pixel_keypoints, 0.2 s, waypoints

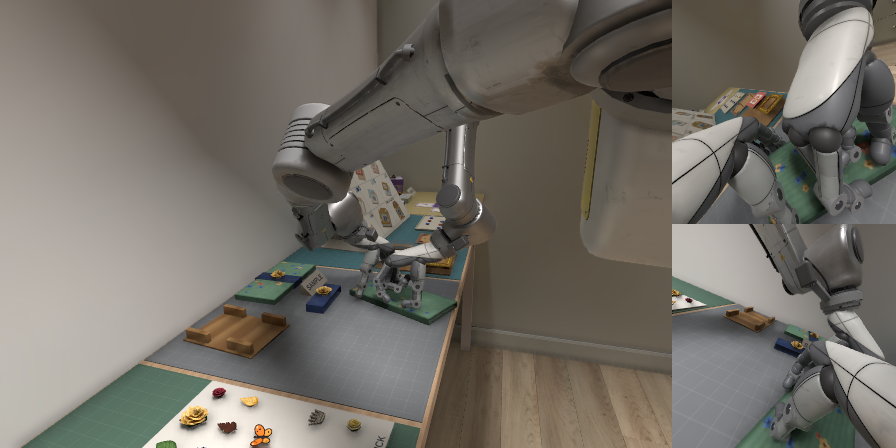R 125 168 903, -22 97 8, -91 -23 35, 11, tips 17 32 122, 18 71 124, 7 47 80, -11 44 71. L 100 142 1001, 4 96 27, -71 22 -67, 104, tips 9 11 133, 25 -110 135, 7 -110 135, -11 -110 132. Camera 426, -4 -96 -27

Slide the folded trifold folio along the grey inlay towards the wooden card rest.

R572539504568626502550617506t498491504i500500499m500500500r500500500 L541516501525602502559577501t500501500i500499500m500499500r500499500
